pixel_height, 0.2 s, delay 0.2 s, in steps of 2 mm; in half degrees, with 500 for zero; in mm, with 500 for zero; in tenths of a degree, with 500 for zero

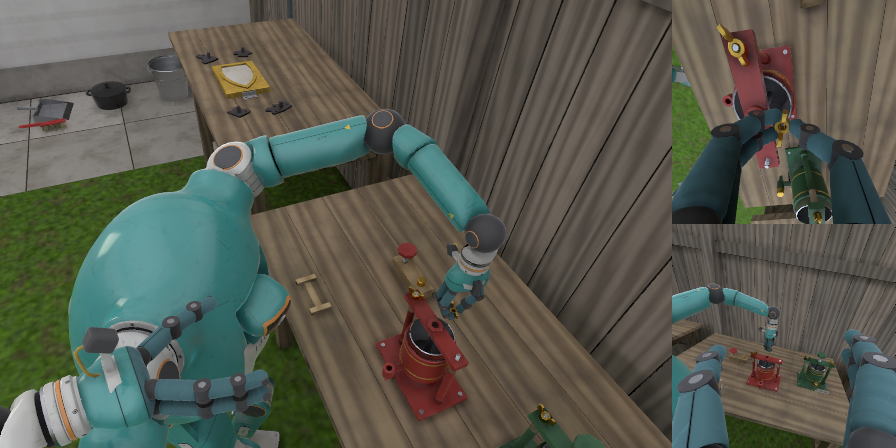R -102 457 273, 84 10 53, 54 -21 -82, 126, tips 0 -75 146, 12 74 147, -12 74 147. L 297 805 579, -1 100 0, 97 1 23, 7, tips 0 13 145, 12 -10 147, -12 -12 146. Base. Camera 1794, 3 70 72, 100 -5 0

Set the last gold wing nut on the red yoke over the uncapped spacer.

R226342668500500500500 L463342498499484500493t500492497i500506498m500507497
